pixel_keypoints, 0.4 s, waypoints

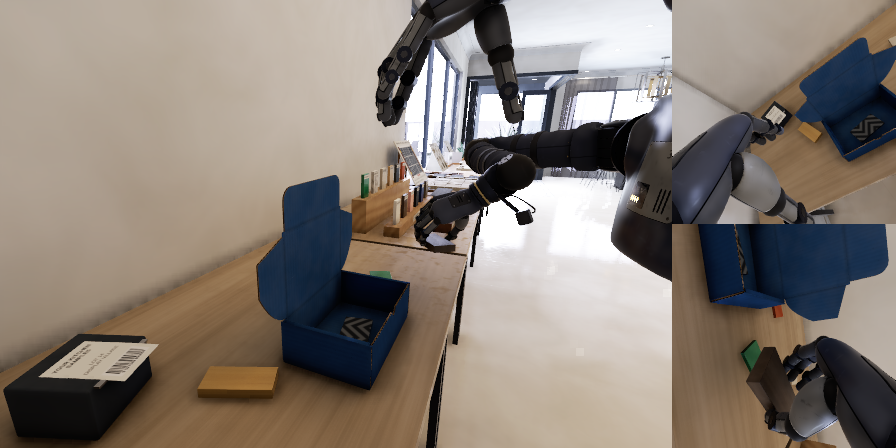R 234 37 794, -14 67 73, -98 1 -19, 44, tips 15 17 124, 20 77 125, 4 76 126, -12 69 122, -28 71 109. L 115 -113 341, 0 96 26, 92 10 -37, 96, tips 15 12 123, 21 -106 124, 4 -106 125, -13 -107 122, -28 -104 102. Base. Camera 1228, 0 -96 -26

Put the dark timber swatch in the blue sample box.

R570490342564549360542550362t500522495i500489498m501487497l500500500 L622135497674331497554335498 B500500500
